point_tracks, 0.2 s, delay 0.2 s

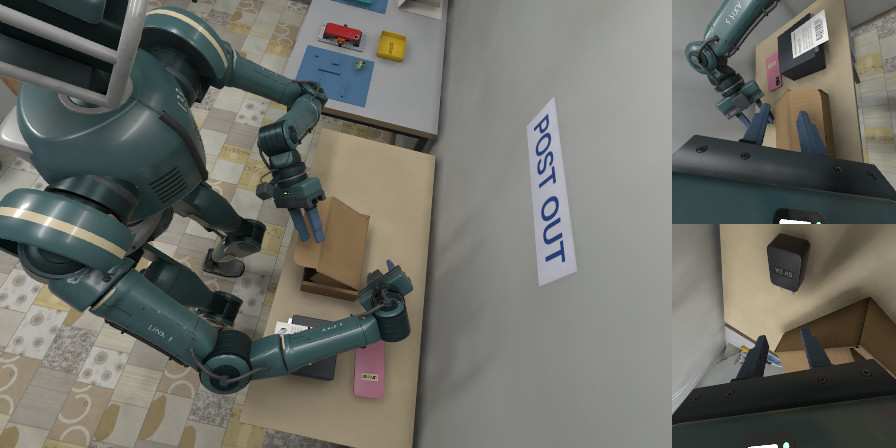R 109 115 838, 3 -31 95, -78 59 22, 46. L -52 25 731, 29 90 32, -70 -3 71, 38. Base. Camera 862, 13 -43 -89
0: (385.5, 295.6, 0.724)
1: (391.1, 262.8, 0.831)
2: (369.2, 278.0, 0.845)
10: (292.1, 181.3, 0.693)
11: (302.0, 234.0, 0.752)
12: (319.8, 235.4, 0.710)
base: (0.000, 0.000, 0.000)

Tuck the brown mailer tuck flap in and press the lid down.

0: (381.5, 294.8, 0.726)
1: (387.5, 262.3, 0.833)
2: (365.8, 277.4, 0.848)
10: (291.8, 183.4, 0.702)
11: (301.6, 235.2, 0.761)
12: (319.2, 236.7, 0.719)
